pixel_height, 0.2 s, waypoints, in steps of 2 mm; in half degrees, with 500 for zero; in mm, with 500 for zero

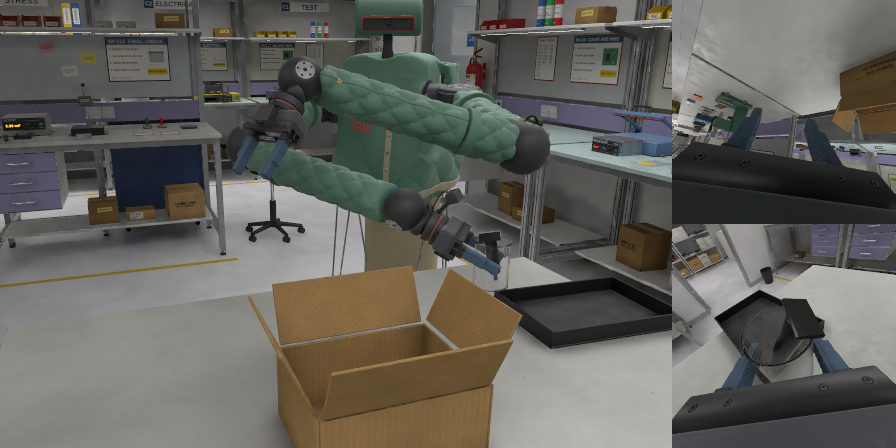R 314 397 1087, 85 43 -32, -35 0 -94, 69. L -151 203 1043, -40 73 -55, 81 0 -58, 60. Camera 1379, 0 28 96, 100 0 0

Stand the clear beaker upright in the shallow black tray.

R521261490500500500496
